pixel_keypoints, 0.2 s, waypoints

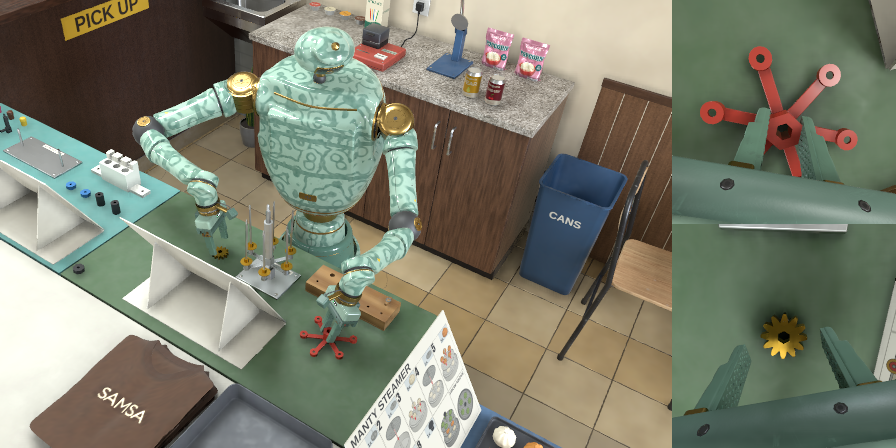R -349 56 1963, 10 79 60, -30 60 -74, 68. L -20 287 1738, -36 80 48, -43 -60 68, 28. Base. Camera 1356, 6 -77 -63

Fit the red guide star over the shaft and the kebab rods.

R374478500389513500376540500 L508562467488606470492622472 B500500500
